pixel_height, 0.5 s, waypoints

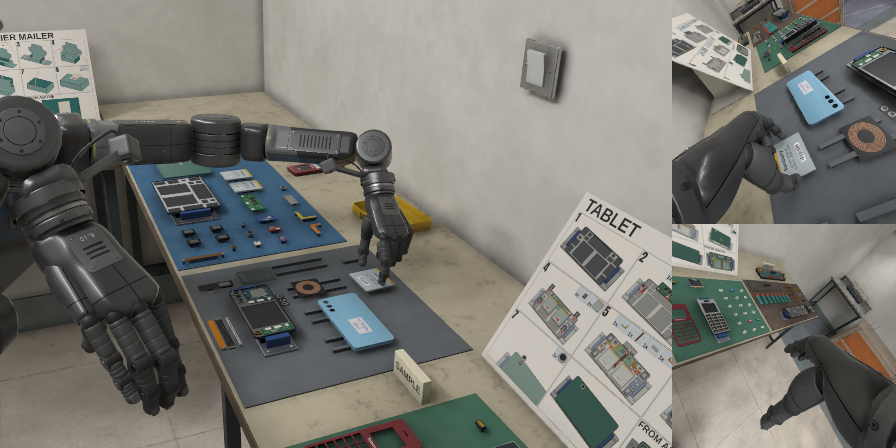R -183 394 537, 0 100 0, 82 1 -58, 96, tips 15 -12 123, 21 106 124, 4 106 125, -13 107 122, -28 104 102. L 82 615 1144, -16 98 -7, -43 0 90, 40, tips 15 -9 125, 15 -84 125, 6 -43 74, -10 -40 66, -22 -39 60. Base. Camera 647, 1 42 91, 100 -2 0

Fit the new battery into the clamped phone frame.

R129363253 L372273022500500500499t500500500i500499500m499500500r500500500l501500499 B500500500
